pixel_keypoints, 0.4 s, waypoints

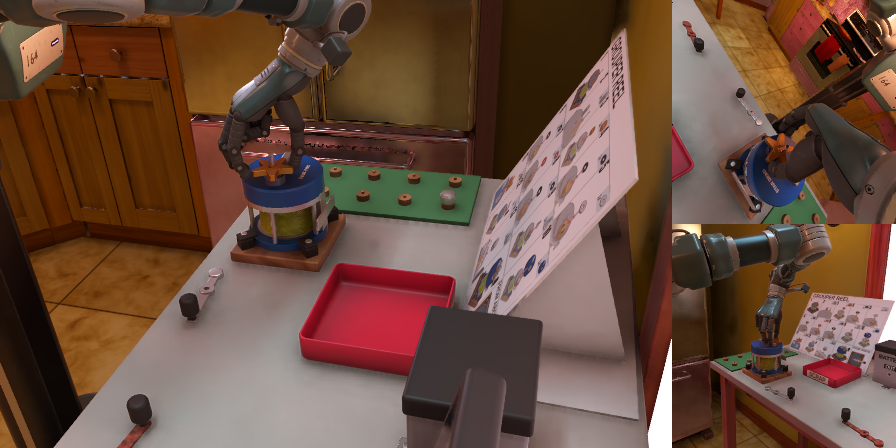R -90 -81 926, 6 85 53, -98 16 -14, 52, tips 15 13 124, 24 80 125, 6 80 125, -10 40 66, -22 39 59. Base. Camera 554, -6 -85 -52

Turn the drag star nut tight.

R422287502453406507413423496t500507500i500492500m500492500r500500499l501500500 B500500500
